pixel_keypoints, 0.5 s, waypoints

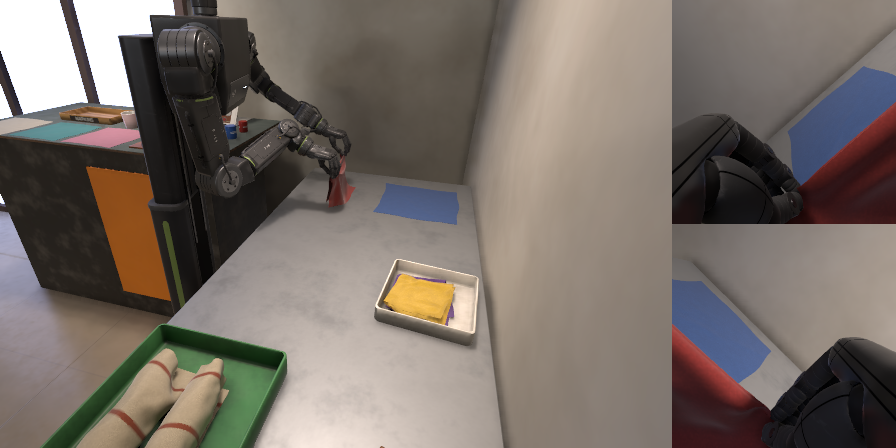R -8 -166 1247, 32 85 41, 94 -23 -26, 0, tips 13 33 103, 14 46 105, 3 43 105, -11 38 102, -23 40 92. L 28 -270 1436, 32 87 39, -93 19 32, 0, tips 13 -38 102, 16 -48 105, 3 -46 104, -11 -42 102, -23 -44 92. Base. Camera 1383, 3 -88 -48

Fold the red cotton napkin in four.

R484357472497410470503406469t502518492i503487495m501495497r500501500l500501500 L496332476507380474512377473t502484492i500513495m500503498r500499500 B500500500
